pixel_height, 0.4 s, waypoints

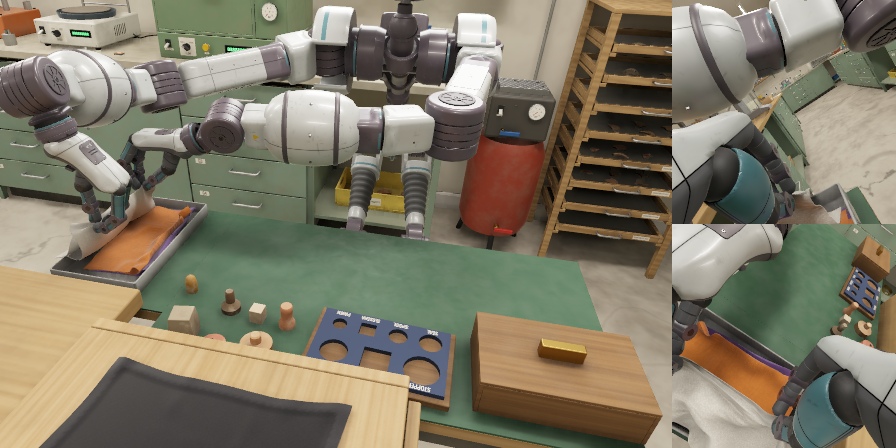R -431 473 764, -31 95 7, 93 32 -19, 0, tips 23 51 152, 30 70 154, 6 68 154. L -400 475 921, -44 90 4, 89 44 -13, 0, tips 21 -51 151, 30 -69 154, 6 -68 153. Camera 576, 1 53 85, 100 -3 0

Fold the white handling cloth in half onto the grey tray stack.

R110225088500501503500t501513495i499490496m500497498 L153188085500500499500t502489496i499509497m500502499
